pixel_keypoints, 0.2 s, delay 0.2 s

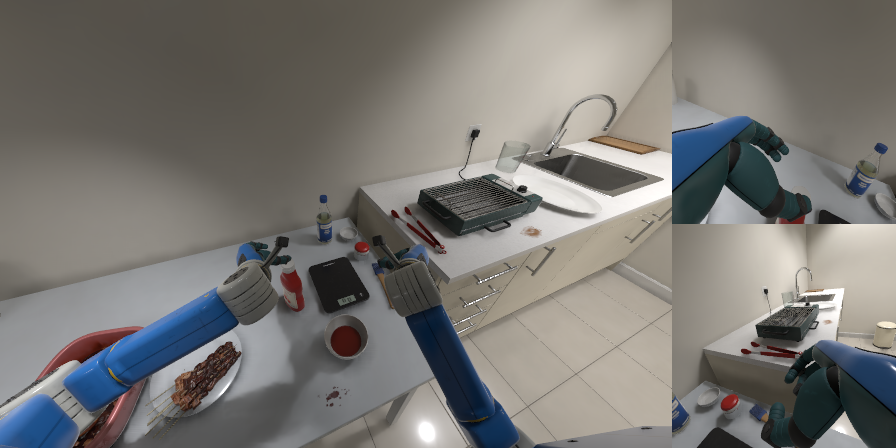R 143 82 589, -34 12 93, 89 -29 36, 18, tips 17 23 107, 17 70 108, 6 43 74. L -155 74 583, 36 5 93, 89 28 -36, 59, tips 15 -10 125, 21 -84 126, 4 -84 125. Base. Head -3 38. Camera 1479, 0 -79 -62

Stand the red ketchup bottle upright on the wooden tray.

R585552553548556543562547545t500500500i500500500m499500500 L401554506451556502424537507t500500500i500500500m500500500 B500500500
